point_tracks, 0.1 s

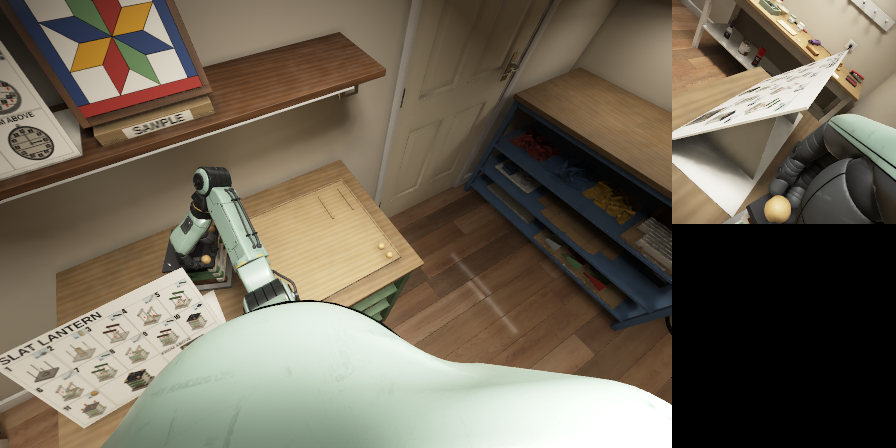R -386 98 830, -1 54 84, -77 53 -35, 24, tips 20 35 148, 31 78 150, 8 78 149, -13 49 79. Base. Camera 936, 0 -55 -83
0: (186.9, 235.6, 0.729)
1: (211.5, 251.9, 0.838)
2: (197.6, 260.4, 0.822)
3: (0.020, 0.035, 0.148)
4: (0.031, 0.078, 0.150)
5: (0.008, 0.078, 0.149)
6: (-0.013, 0.049, 0.079)
base: (0.000, 0.000, 0.000)

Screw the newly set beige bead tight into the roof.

0: (186.8, 235.6, 0.729)
1: (211.6, 252.1, 0.837)
2: (197.8, 260.9, 0.822)
4: (0.031, 0.077, 0.150)
5: (0.008, 0.077, 0.149)
